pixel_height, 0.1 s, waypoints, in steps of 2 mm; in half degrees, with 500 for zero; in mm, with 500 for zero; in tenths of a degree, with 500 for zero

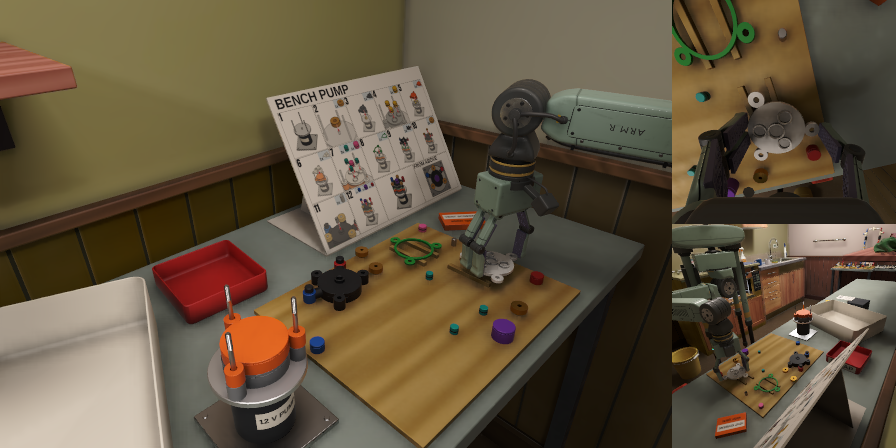R 254 415 645, 0 100 0, 91 0 42, 87. Base. Camera 1237, -1 47 88, 100 2 0

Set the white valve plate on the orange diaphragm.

R489244427500500500492 B500501500
